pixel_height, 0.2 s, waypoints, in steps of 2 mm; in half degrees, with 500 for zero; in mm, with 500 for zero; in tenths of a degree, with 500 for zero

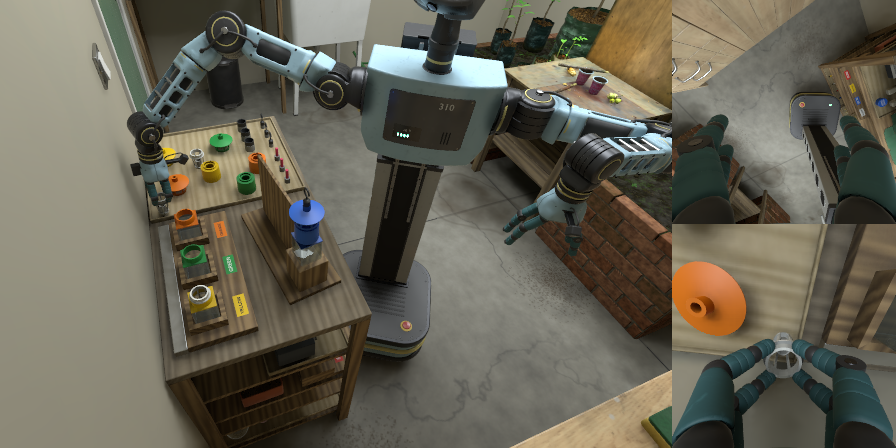R -457 814 827, -9 100 -5, 49 0 -87, 16, tips 19 -16 129, 19 16 130, -19 17 130, -19 -17 130. L 478 639 563, 0 100 0, -98 0 19, 112, tips 19 66 131, 19 -66 131, -19 -66 131, -19 66 131. Base. Camera 1708, 4 74 68, 100 -5 0

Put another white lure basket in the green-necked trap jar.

R155184473500491500485t499512495i500477489m500475488r500525488 L539238535 B500500500
